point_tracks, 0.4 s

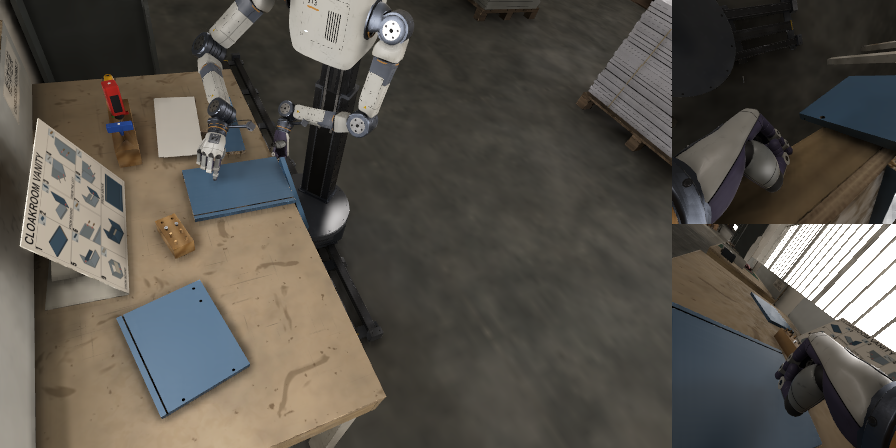R -396 -153 1335, -20 91 35, 6 37 -93, 0, tips 21 44 80, 18 46 124, 6 44 75, -10 41 66, -23 39 60. L -264 -247 1631, -59 68 -45, -25 -67 -69, 0, tips 21 -44 80, 18 -48 125, 6 -44 75, -10 -40 66, -22 -39 60. Base. Camera 1888, 16 -63 -76
0: (216.9, 139.4, 1.293)
1: (213.9, 175.0, 1.345)
2: (212.6, 176.6, 1.326)
3: (0.021, 0.044, 0.080)
4: (0.018, 0.046, 0.124)
5: (0.006, 0.044, 0.075)
6: (-0.010, 0.041, 0.066)
7: (-0.023, 0.039, 0.060)
10: (287.6, 142.9, 1.684)
11: (267.5, 158.8, 1.624)
12: (269.3, 162.7, 1.638)
13: (0.021, -0.044, 0.080)
14: (0.018, -0.048, 0.125)
15: (0.006, -0.044, 0.075)
16: (-0.010, -0.040, 0.066)
17: (-0.022, -0.039, 0.060)
base: (0.000, 0.000, 0.000)

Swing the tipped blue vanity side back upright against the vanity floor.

0: (199.5, 155.4, 1.232)
1: (193.8, 189.8, 1.291)
2: (191.0, 191.9, 1.272)
3: (0.022, 0.045, 0.081)
4: (0.018, 0.047, 0.124)
5: (0.006, 0.043, 0.075)
6: (-0.010, 0.040, 0.067)
10: (287.6, 143.0, 1.685)
11: (267.5, 158.9, 1.625)
12: (269.3, 162.8, 1.638)
15: (0.006, -0.043, 0.075)
17: (-0.022, -0.039, 0.059)
